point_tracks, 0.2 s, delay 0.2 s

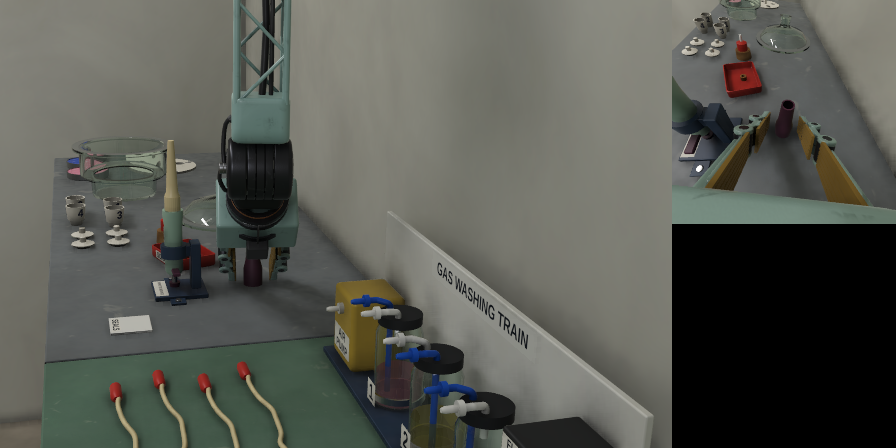R -139 71 1512, -11 43 90, 99 -1 13, 56. Camera 526, 2 -96 -28
0: (254.0, 235.4, 1.405)
1: (229.2, 265.8, 1.508)
2: (274.5, 265.0, 1.517)

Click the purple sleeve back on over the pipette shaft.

0: (254.3, 234.9, 1.405)
1: (241.1, 265.2, 1.510)
2: (262.4, 264.7, 1.515)
